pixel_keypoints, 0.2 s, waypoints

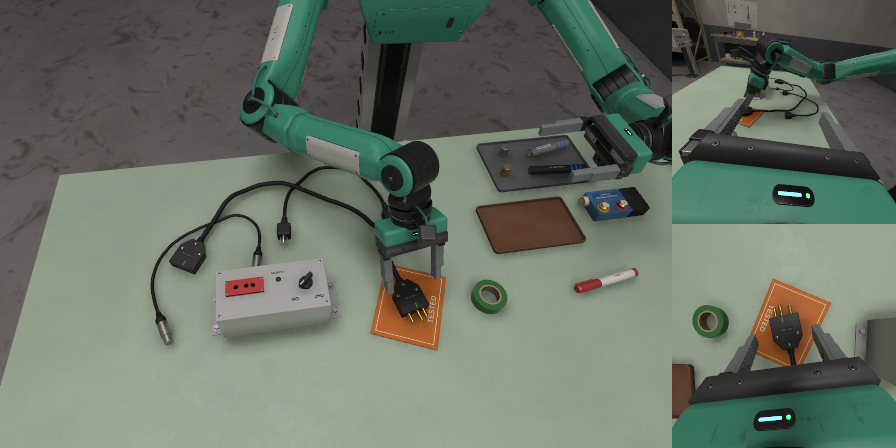R 135 96 757, 12 86 49, -95 24 -20, 80. L 391 -125 746, -99 14 -1, -11 -76 64, 110. Camera 735, 2 -59 -81

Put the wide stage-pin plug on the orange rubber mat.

R572442453601527457547550457 L790377500707356500740430500
